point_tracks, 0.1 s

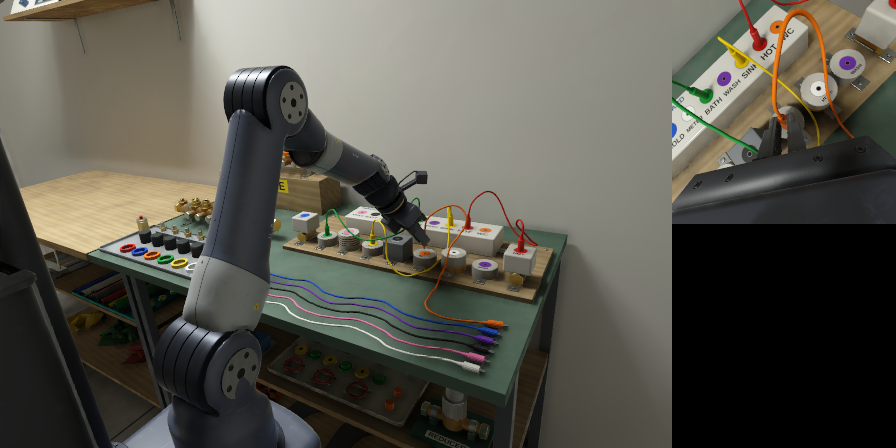R 201 34 1023, 59 60 54, 45 30 -84, 11. Base. Camera 1362, -8 -93 -37
0: (393.7, 205.6, 0.959)
1: (416.2, 235.1, 1.036)
2: (424.4, 239.5, 1.010)
base: (0.000, 0.000, 0.000)

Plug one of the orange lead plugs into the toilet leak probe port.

0: (394.5, 207.3, 0.960)
1: (418.3, 237.4, 1.033)
2: (423.6, 240.3, 1.016)
